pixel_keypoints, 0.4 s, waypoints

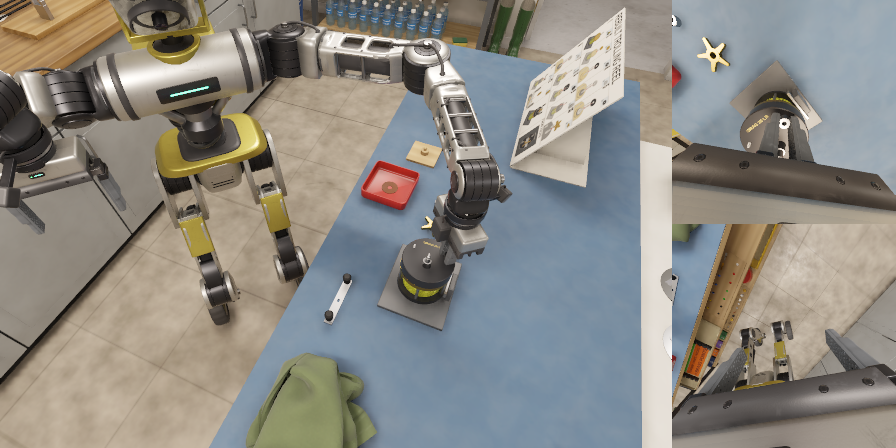R -398 -17 632, 2 61 80, -93 30 -20, 110. L 219 59 795, 2 60 80, 25 77 -59, 13. Base. Camera 793, -2 -61 -79

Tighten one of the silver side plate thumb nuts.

R197397500 L624486501608550505614536496 B500500500
